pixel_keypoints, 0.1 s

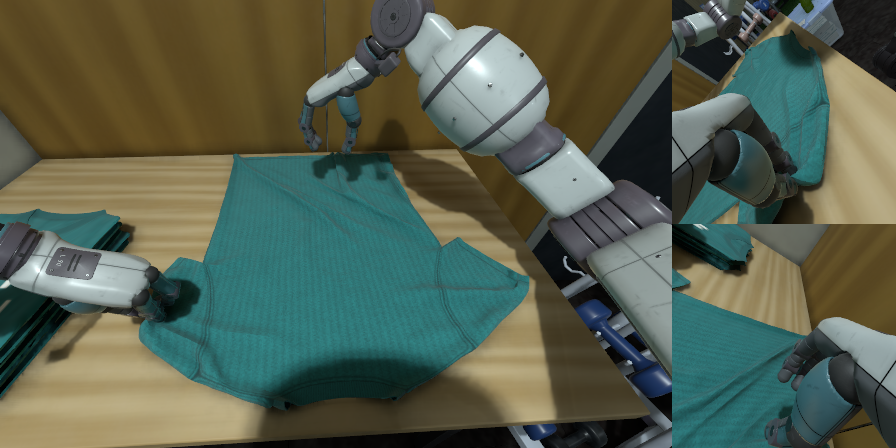R -12 -175 592, 0 69 72, -96 -20 20, 50, tips 21 23 154, 30 93 155, 6 93 155. L -286 134 428, 0 55 83, -100 7 -5, 0, tips 22 -45 154, 30 -63 155, 6 -60 154. Base. Head -3 44. Camera 431, 0 -72 -70

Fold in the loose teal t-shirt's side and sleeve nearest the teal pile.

R473290530490378529464372525t500500500i500500500m500500500 L263582500312626500325625500t502477492i499515494m500504498 B500500500
